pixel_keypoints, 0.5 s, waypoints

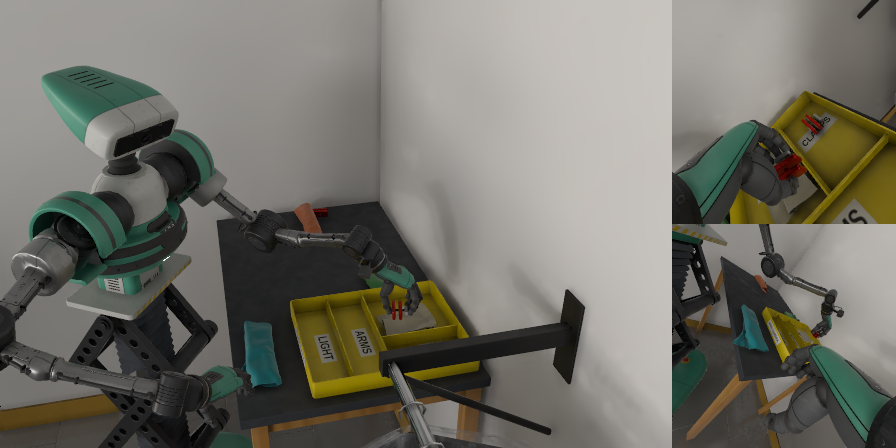R -226 367 1297, 14 74 66, 42 -64 64, 68, tips 15 5 125, 21 88 125, 4 89 126, -13 89 122, -27 89 109. L 164 219 1629, 4 88 47, -100 2 5, 36, tips 15 -21 124, 21 -72 126, 4 -73 125, -13 -67 122, -27 -69 109. Base. Camera 1069, -3 -88 -47

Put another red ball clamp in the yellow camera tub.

R373715500376796499401739502t500500500i500500500m500500500r500499500l500502500 L573609460564669461581670460t500487497i501508498m500505499r500500500l500500500 B500500500
